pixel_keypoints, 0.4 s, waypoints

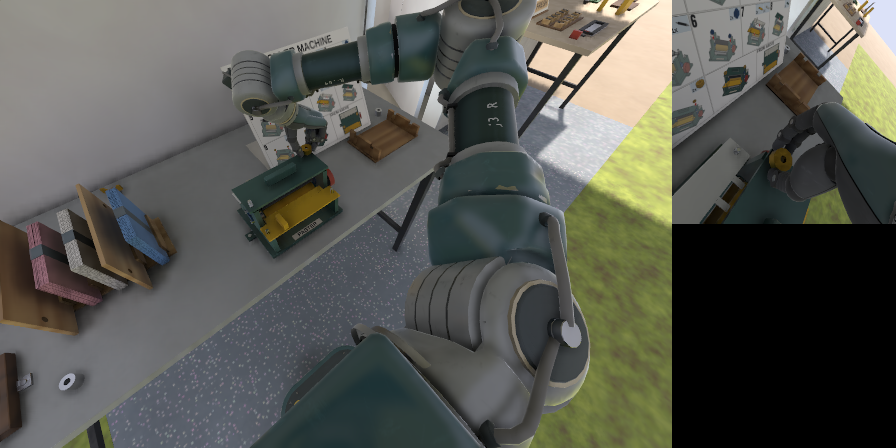R -75 -188 593, 0 55 83, 63 -65 43, 20, tips 15 29 124, 24 63 125, 7 64 126, -9 41 57, -21 41 52. Base. Head -39 57. Camera 548, 0 -55 -84

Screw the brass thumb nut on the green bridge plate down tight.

R463315501464386516474386487t501513497i499495499m499494498r499503498l500501499 B500500500
